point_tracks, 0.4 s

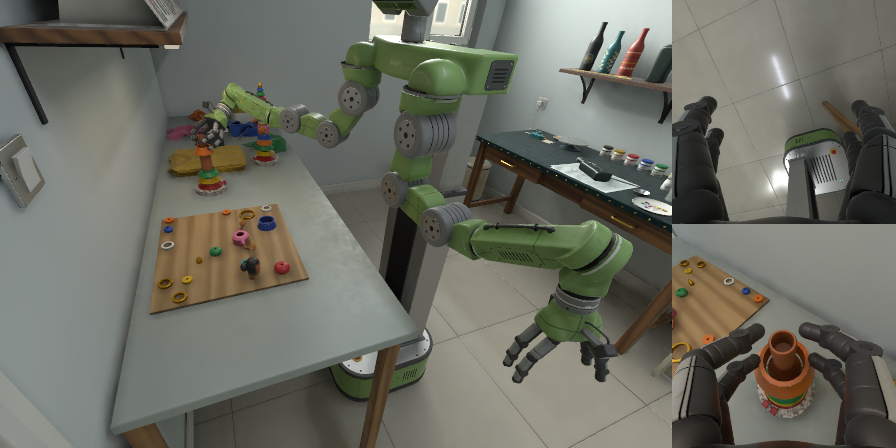R -532 -322 1254, -43 86 -28, -87 -30 39, 32, tips 18 -26 145, 18 22 144, -18 33 146, -18 -33 146. L 409 271 598, 4 91 41, -100 3 3, 126, tips 18 74 147, 18 -74 147, -18 -74 147, -18 74 147. Base. Camera 664, 4 -83 -56
0: (216.4, 118.3, 1.288)
1: (204.9, 142.9, 1.243)
2: (195.6, 140.3, 1.264)
3: (0.018, -0.026, 0.145)
4: (0.018, 0.022, 0.144)
5: (-0.018, 0.033, 0.146)
6: (-0.018, -0.033, 0.146)
10: (568.7, 316.4, 0.549)
11: (512.8, 367.4, 0.600)
12: (592.1, 366.1, 0.595)
13: (0.018, 0.074, 0.147)
14: (0.018, -0.074, 0.147)
15: (-0.018, -0.074, 0.147)
16: (-0.018, 0.074, 0.147)
base: (0.000, 0.000, 0.000)

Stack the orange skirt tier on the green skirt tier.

0: (218.0, 128.1, 1.310)
1: (206.7, 152.6, 1.265)
2: (197.6, 149.8, 1.286)
3: (0.018, -0.026, 0.144)
5: (-0.018, 0.022, 0.144)
6: (-0.018, -0.023, 0.144)
